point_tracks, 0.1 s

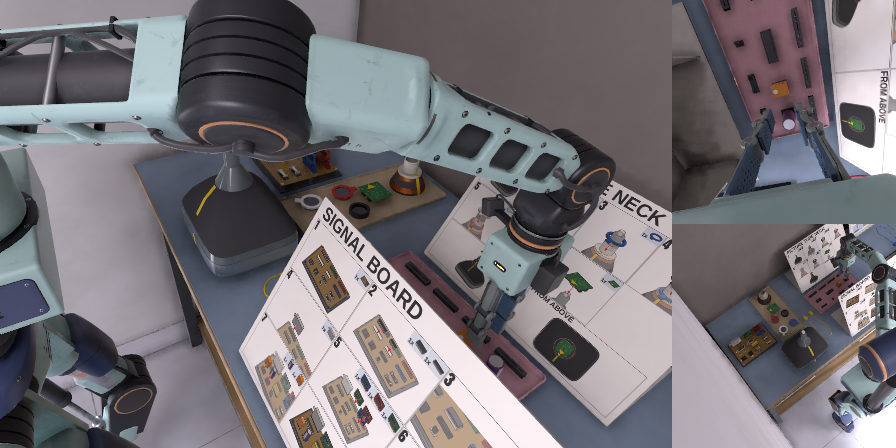R 227 152 650, -8 76 65, 84 -30 46, 34. Base. Camera 624, 6 -76 -64
0: (514.9, 269.6, 0.572)
1: (474.5, 332.3, 0.638)
2: (499.1, 317.5, 0.662)
base: (0.000, 0.000, 0.000)

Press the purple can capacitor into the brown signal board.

0: (528.1, 291.3, 0.563)
1: (486.8, 353.0, 0.628)
2: (511.4, 337.1, 0.653)
